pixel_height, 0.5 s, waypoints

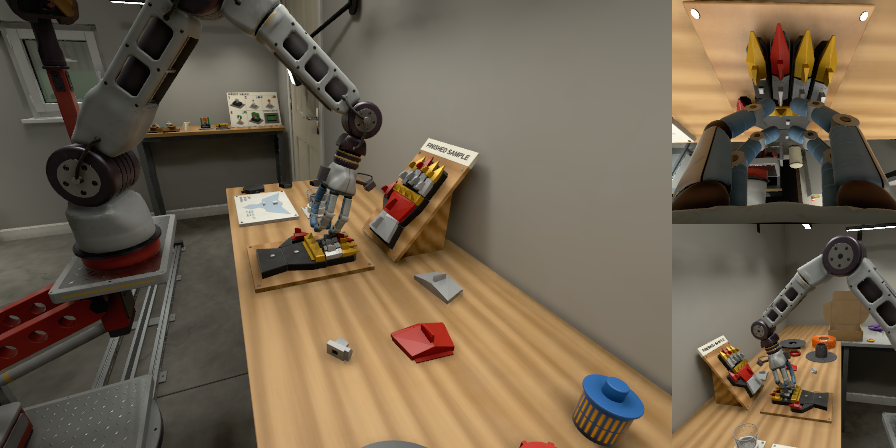R -29 324 678, -33 93 -15, 37 -2 -93, 16, tips 19 -17 145, 18 15 146, -18 12 145, -18 -13 146. Base. Camera 409, 0 43 91, 100 0 0

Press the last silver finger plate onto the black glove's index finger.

R326240095522436488512t500495500i500506500m500508501r500492501 B500500500
